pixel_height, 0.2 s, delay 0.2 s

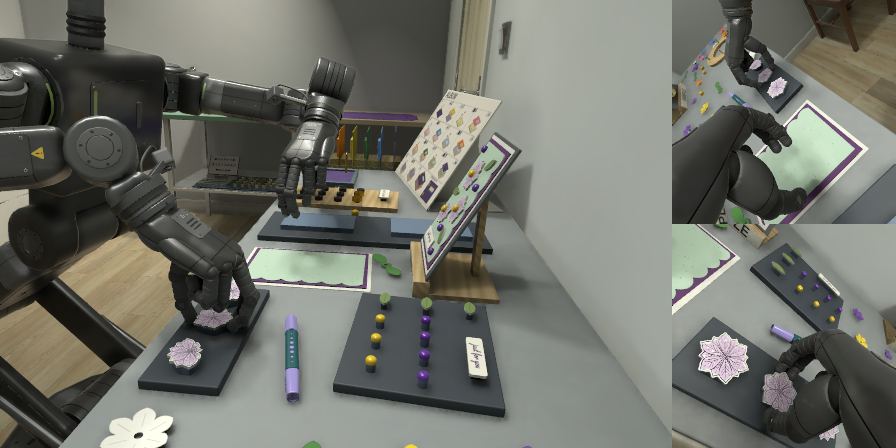R -140 297 517, 0 100 0, 99 0 -11, 39, tips 15 19 124, 24 73 126, 6 73 125, -10 41 61, -21 40 55. L -56 233 782, 0 100 0, 34 0 94, 49, tips 15 -15 125, 24 -79 125, 6 -79 126, -10 -40 66, -22 -39 59. Base. Camera 325, 1 32 95, 100 -3 0

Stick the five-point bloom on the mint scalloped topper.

R212312032500500500485t500504499i500499500m500500500r500500500l500500500 L298203092500500500499t500500500i500500500m500501499r500500500l500500500
